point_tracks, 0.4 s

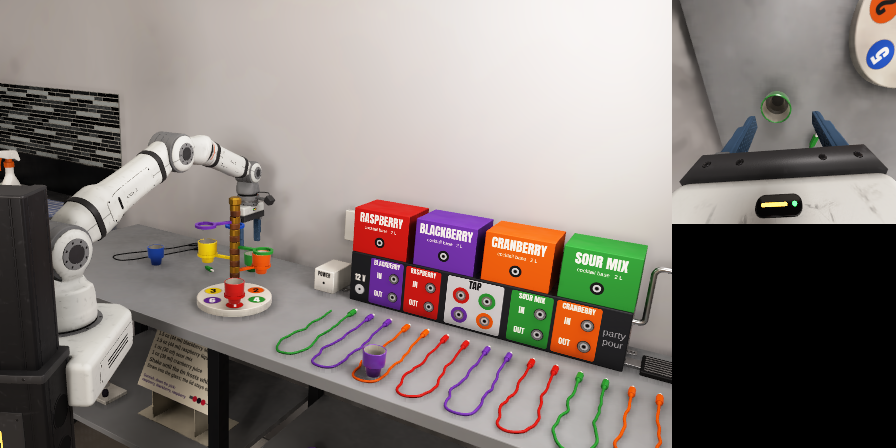R -282 53 1884, -2 97 24, -45 21 -87, 80. Base. Camera 1518, 5 -97 -26
0: (247.4, 203.2, 1.855)
1: (256.7, 235.9, 1.927)
2: (238.7, 243.0, 1.841)
base: (0.000, 0.000, 0.000)

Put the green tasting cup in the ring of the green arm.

0: (251.5, 207.0, 1.865)
1: (259.4, 239.0, 1.941)
2: (242.2, 246.6, 1.853)
